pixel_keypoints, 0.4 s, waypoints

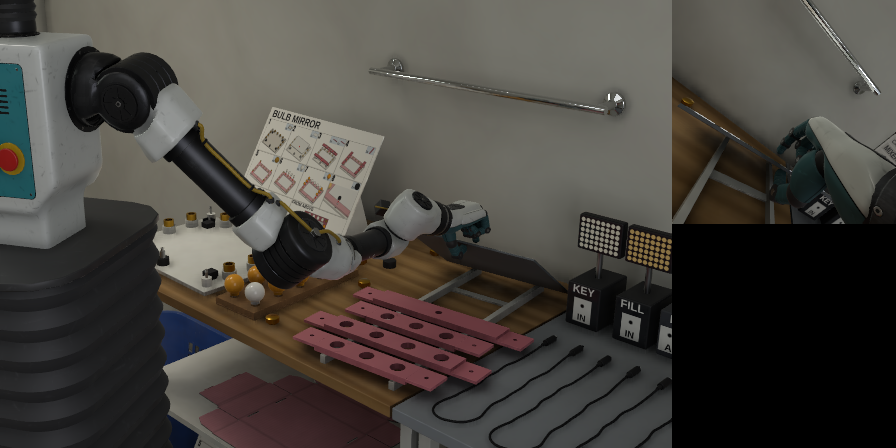R 269 39 1816, 43 69 58, 59 -71 40, 14, tips 17 23 107, 21 64 126, 5 40 64, -10 38 59, -21 38 54. Base. Camera 779, -1 -94 -34

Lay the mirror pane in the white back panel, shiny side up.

R614455500634524502641508500t500501500i500500500m501500501r500501500l501500500 B500500500
